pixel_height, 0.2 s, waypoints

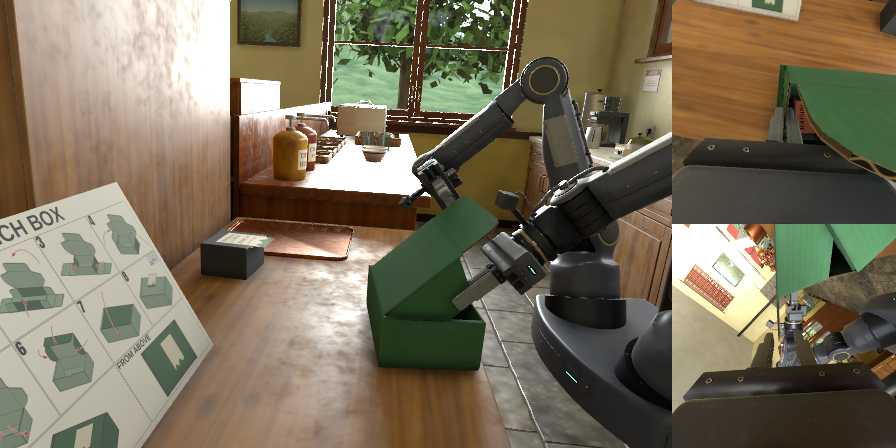R 236 202 973, 1 11 -99, 62 78 9, 29. L 209 303 716, -73 68 -2, -2 0 100, 2. Base. Camera 419, 1 26 97, 100 -5 0

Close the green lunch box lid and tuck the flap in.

R450199221489499491500 L459299115500500500498 B500500500
